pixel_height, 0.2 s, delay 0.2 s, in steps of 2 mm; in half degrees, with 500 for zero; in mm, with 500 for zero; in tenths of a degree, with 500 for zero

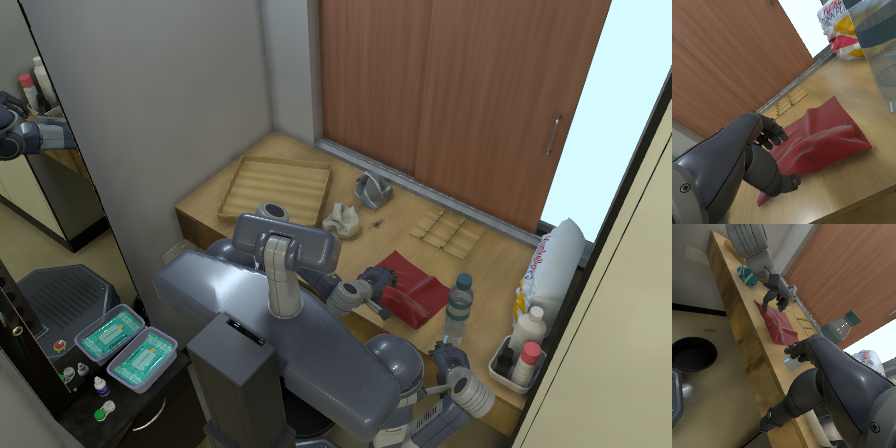R 232 1302 751, -2 98 20, -11 -20 97, 96, tips 15 -12 123, 21 106 124, 4 106 125, -13 107 122, -28 104 102. L 123 1362 1049, 22 93 28, -56 36 -75, 54, tips 15 -12 124, 21 -81 125, 4 -82 125, -13 -82 122, -28 -83 109. Base. Camera 2235, -1 72 70, 100 1 0

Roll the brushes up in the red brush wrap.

R438374467 L380297437511500491501t500500500i500500500m500500500r500500500l500500500 B500500500
